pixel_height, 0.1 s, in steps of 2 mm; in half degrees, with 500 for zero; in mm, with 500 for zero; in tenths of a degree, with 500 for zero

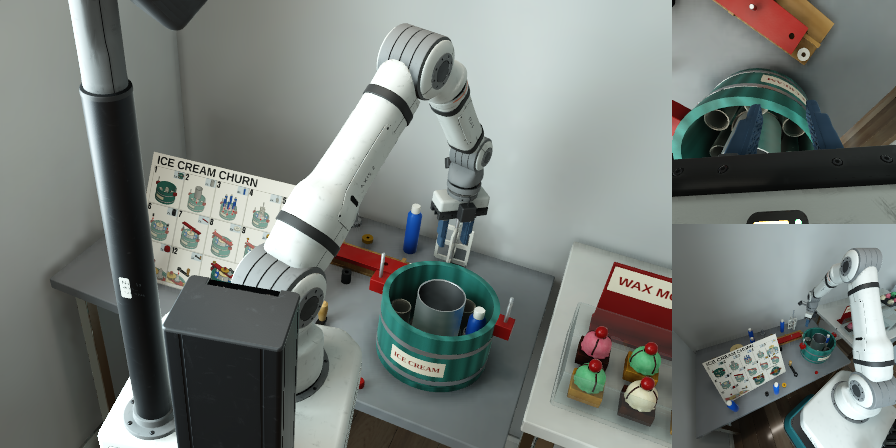R 310 907 1192, 0 100 -1, 97 0 26, 44. Base. Camera 1852, 4 59 80, 100 -6 0

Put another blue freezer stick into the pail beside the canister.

R443225471500517500500 B500500500
